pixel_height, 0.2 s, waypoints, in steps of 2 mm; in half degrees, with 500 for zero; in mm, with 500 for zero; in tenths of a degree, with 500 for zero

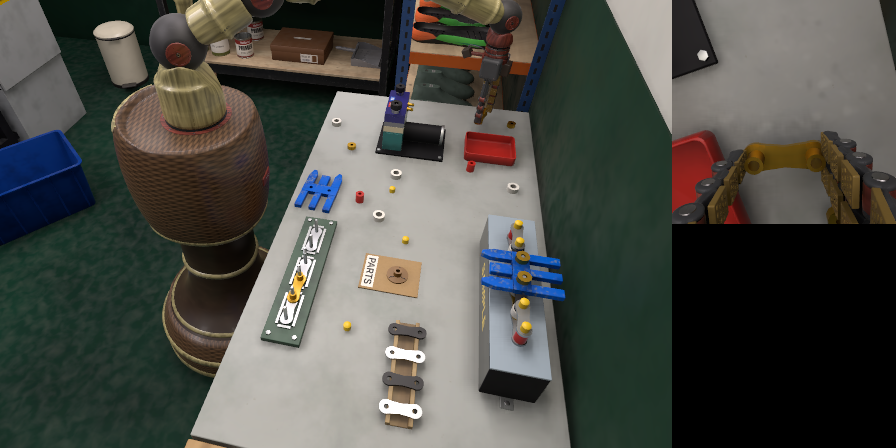R 438 759 1215, 1 100 0, 48 -1 88, 62. Base. Camera 1623, 0 72 70, 100 0 0

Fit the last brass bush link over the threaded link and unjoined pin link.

R477103452500500501491 B500501500
